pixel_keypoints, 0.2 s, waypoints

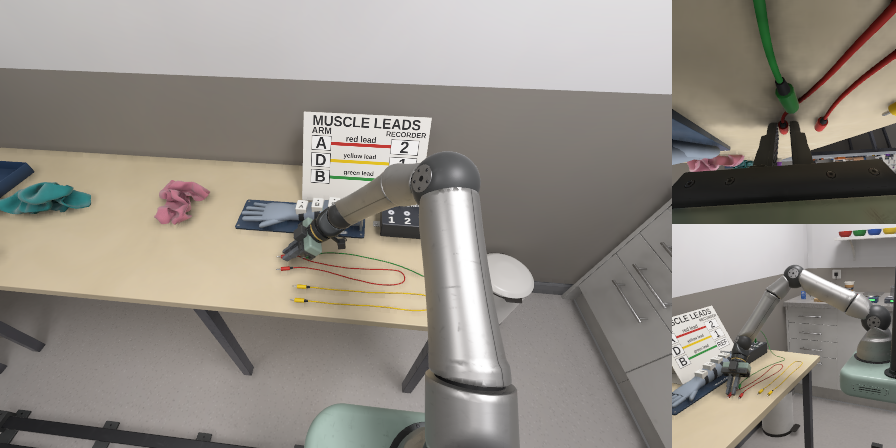R -147 91 874, -73 53 43, 12 73 -68, 14. Base. Head 6 47. Camera 717, 0 -68 -73

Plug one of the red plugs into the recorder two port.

R478513499451537500451550500 B500500500
